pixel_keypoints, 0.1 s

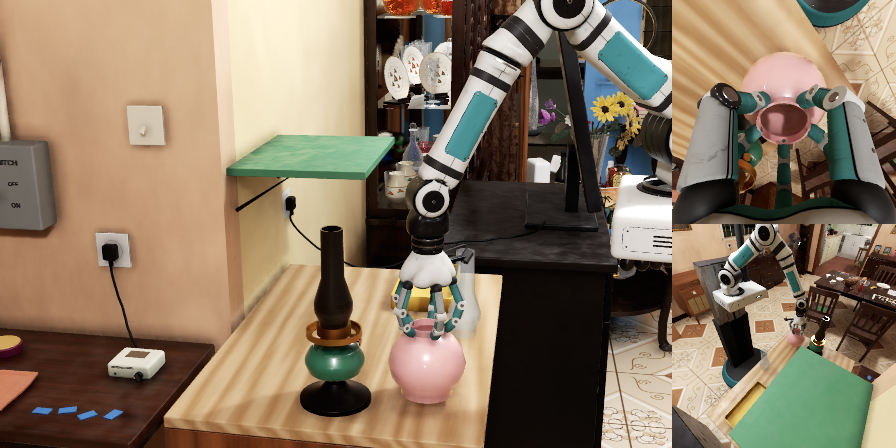R 171 191 1627, 2 96 28, -34 27 -90, 60, tips 0 -39 146, 36 -12 146, 22 30 145, -22 30 146, -36 -11 146. Base. Camera 803, -2 -96 -28

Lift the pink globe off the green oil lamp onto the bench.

R590573503593652499585672507t500514495i480506492m487483492r513485493l520504492 B500500500
